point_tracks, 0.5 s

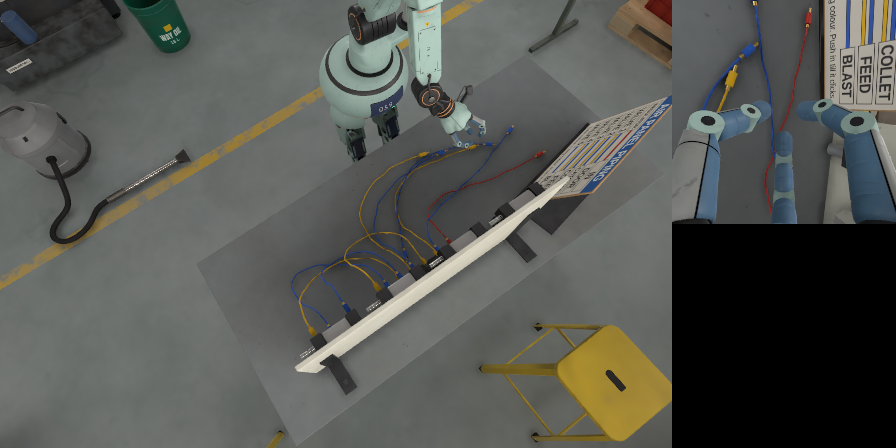R 430 -277 1244, 72 37 59, 16 74 -65, 29, tips 0 -23 147, 19 11 146, -20 11 147. Base. Camera 2083, -8 -36 -93
0: (451.3, 114.5, 1.173)
1: (469.0, 130.1, 1.260)
2: (475.1, 139.4, 1.228)
3: (0.000, -0.023, 0.147)
4: (0.019, 0.011, 0.146)
5: (-0.020, 0.011, 0.147)
base: (0.000, 0.000, 0.000)

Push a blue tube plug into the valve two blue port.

0: (462.5, 116.0, 1.247)
1: (476.6, 128.6, 1.341)
2: (484.3, 136.9, 1.309)
3: (0.000, -0.022, 0.147)
5: (-0.019, 0.011, 0.147)
